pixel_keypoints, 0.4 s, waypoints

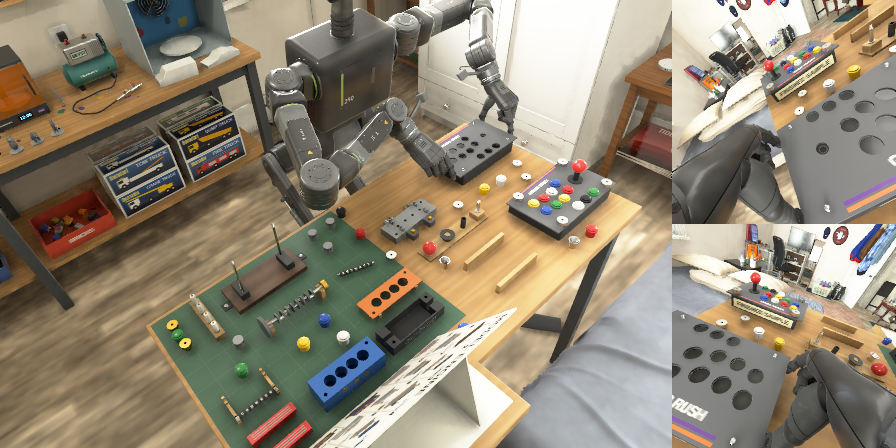R 294 -155 1389, 39 50 77, 62 48 -62, 63, tips 16 -9 122, 16 95 126, 6 44 74, -10 40 66, -21 39 59. L 491 -295 1495, 5 77 64, -63 -47 62, 64, tips 14 8 122, 15 -98 126, 6 -44 74, -10 -40 67, -22 -39 59. Base. Camera 1735, -10 -70 -70

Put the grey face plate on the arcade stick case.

R589379495589410494609426498t503500500i503498500m500500501r500500501l500500500 L667296501650345499671358503t504500501i503500500m500500500r500500501l500500500 B500500500
